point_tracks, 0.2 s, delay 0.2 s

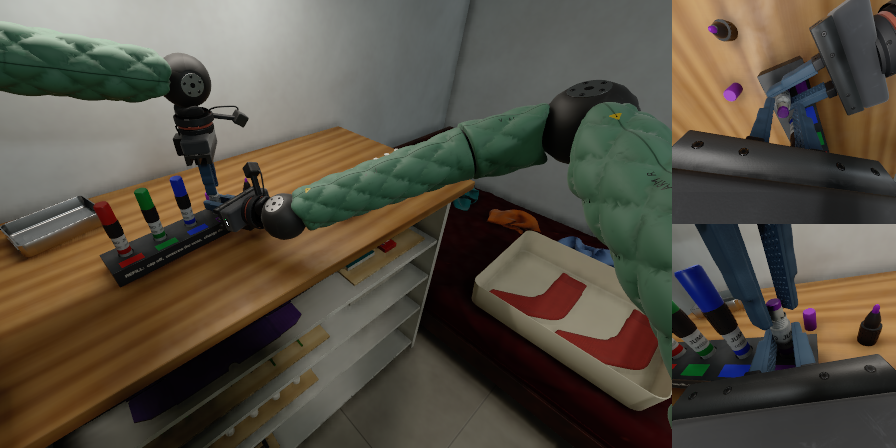R -272 -49 702, -84 -17 52, 52 -51 69, 20. L -268 -83 674, 0 81 59, 21 58 -79, 25. Base. Camera 437, 0 -80 -60
0: (251.5, 208.9, 0.640)
1: (206.8, 205.3, 0.688)
2: (221.0, 197.1, 0.716)
10: (196.3, 129.4, 0.603)
11: (209.6, 189.5, 0.656)
12: (211.8, 179.3, 0.692)
base: (0.000, 0.000, 0.000)

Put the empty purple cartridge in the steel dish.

0: (251.5, 208.8, 0.640)
1: (210.4, 203.2, 0.695)
2: (217.5, 199.1, 0.709)
10: (195.7, 128.7, 0.602)
11: (209.7, 185.9, 0.665)
12: (210.7, 181.4, 0.681)
